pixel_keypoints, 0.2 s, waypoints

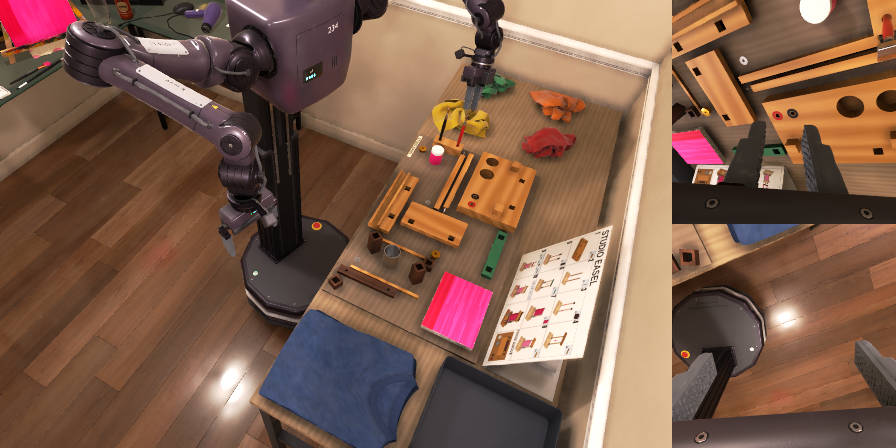R -191 26 1044, -3 60 80, -70 56 -45, 110. L 438 -386 1487, -13 88 46, 79 -19 59, 28. Base. Camera 2000, 3 -61 -80

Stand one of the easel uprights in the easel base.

R410465500 L648288510641347492633344497
